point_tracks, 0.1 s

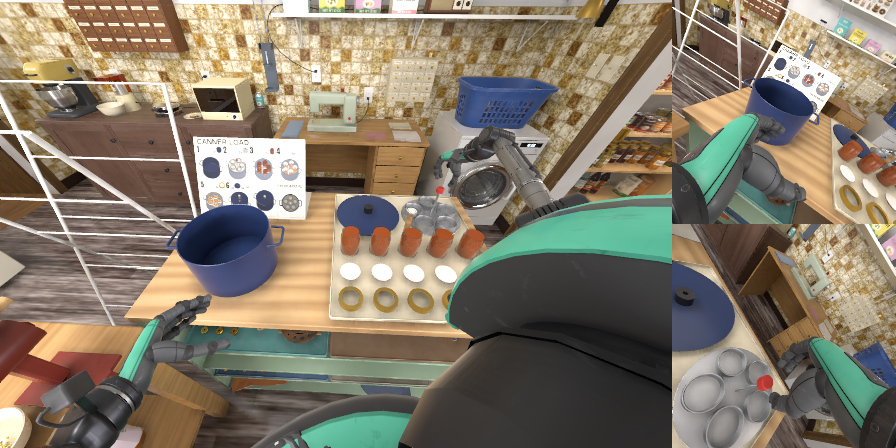R 384 -158 790, 12 65 75, -38 -67 64, 40, tips 15 19 124, 24 74 125, 7 75 125, -10 40 66, -21 39 60. L -235 184 424, 68 -4 74, 63 54 -56, 90, tips 15 6 124, 21 -99 126, 4 -100 125, -12 -100 122, -28 -100 105. Base. Head -32 42. Camera 600, 1 -73 -68
0: (453.3, 147.5, 0.700)
1: (449.9, 183.0, 0.771)
2: (438.1, 173.9, 0.809)
3: (0.015, 0.019, 0.124)
4: (0.024, 0.074, 0.125)
5: (0.007, 0.075, 0.125)
6: (-0.010, 0.040, 0.066)
7: (-0.021, 0.039, 0.060)
10: (124.6, 348.8, 0.336)
11: (221.4, 344.7, 0.394)
12: (202.3, 299.2, 0.455)
13: (0.015, 0.006, 0.124)
14: (0.021, -0.099, 0.126)
15: (0.004, -0.100, 0.125)
16: (-0.012, -0.100, 0.122)
17: (-0.028, -0.100, 0.105)
base: (0.000, 0.000, 0.000)
head: (-0.550, 0.739)

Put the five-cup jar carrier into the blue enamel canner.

0: (450.7, 153.7, 0.716)
1: (447.6, 187.9, 0.786)
2: (436.1, 178.6, 0.825)
4: (0.023, 0.074, 0.125)
10: (124.5, 348.5, 0.336)
11: (221.4, 344.5, 0.394)
12: (202.3, 299.0, 0.455)
17: (-0.028, -0.099, 0.104)
